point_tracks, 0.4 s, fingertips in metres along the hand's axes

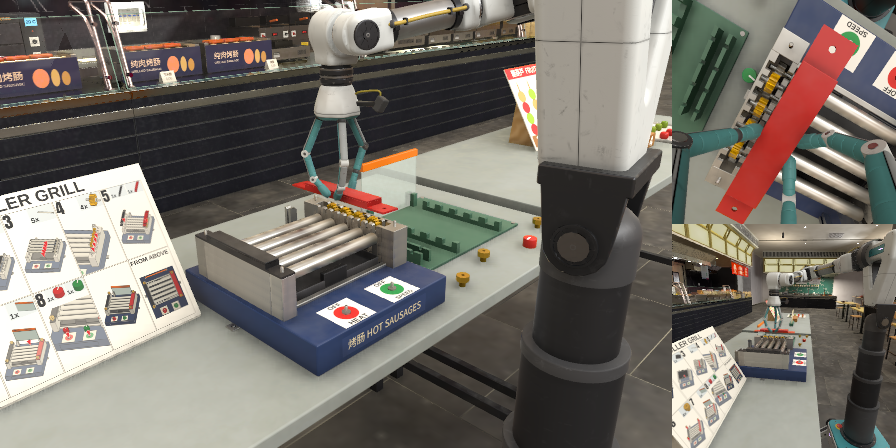R 4 -60 1118, 2 93 36, -72 26 -64, 34, tips 0 -32 199, 12 15 196, -13 14 197. Base. Camera 1326, -2 -93 -37
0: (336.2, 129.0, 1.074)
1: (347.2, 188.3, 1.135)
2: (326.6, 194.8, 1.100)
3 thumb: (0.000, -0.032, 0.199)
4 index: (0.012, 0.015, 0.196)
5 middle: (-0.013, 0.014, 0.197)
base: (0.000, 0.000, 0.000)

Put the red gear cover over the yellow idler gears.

0: (347.0, 136.0, 1.109)
1: (354.9, 193.7, 1.166)
2: (340.7, 198.6, 1.141)
3 thumb: (0.000, -0.007, 0.192)
4 index: (-0.002, 0.000, 0.190)
5 middle: (0.002, -0.001, 0.190)
